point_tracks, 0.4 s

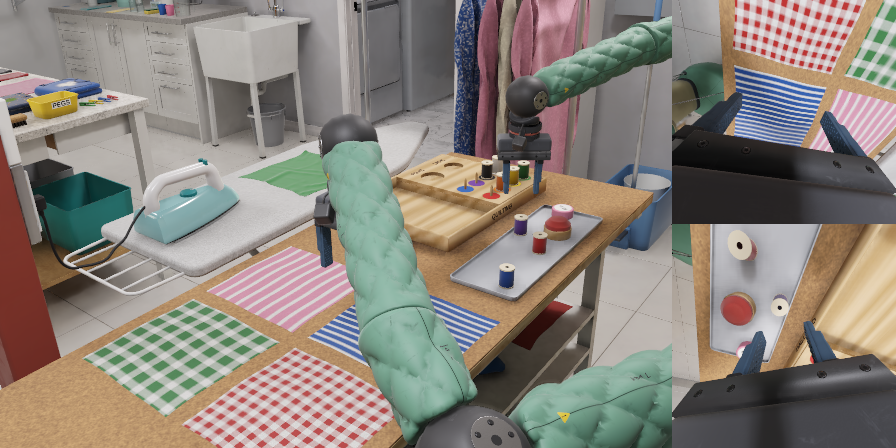R 416 -82 1536, 6 90 43, -99 -1 15, 54. L 30 71 1085, 6 90 43, -75 -24 61, 110. Base. Camera 706, -5 -91 -42
0: (523.3, 135.5, 1.484)
1: (536.9, 186.6, 1.531)
2: (503.1, 186.6, 1.542)
10: (350.2, 198.5, 1.034)
11: (323.5, 256.9, 1.125)
12: (386.7, 279.9, 1.045)
base: (0.000, 0.000, 0.000)

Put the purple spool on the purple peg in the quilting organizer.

0: (523.9, 164.7, 1.495)
1: (537.4, 214.7, 1.540)
2: (503.9, 214.5, 1.552)
10: (350.1, 198.5, 1.035)
11: (323.5, 256.8, 1.126)
12: (386.6, 279.8, 1.046)
